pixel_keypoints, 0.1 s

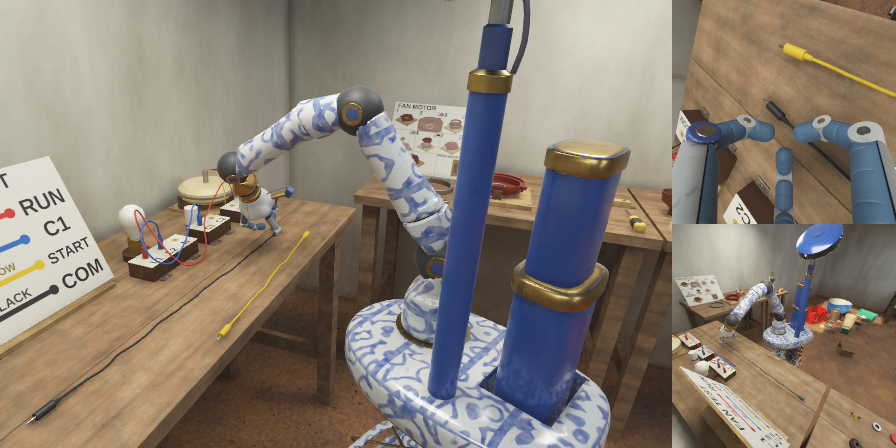R -177 5 1252, 21 53 82, -32 83 -45, 22, tips 0 -19 133, 16 10 132, -17 10 132. Base. Camera 542, 3 -92 -39

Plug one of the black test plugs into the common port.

R420470518439497516433516516t500499500i500500500m500500500 B500500500
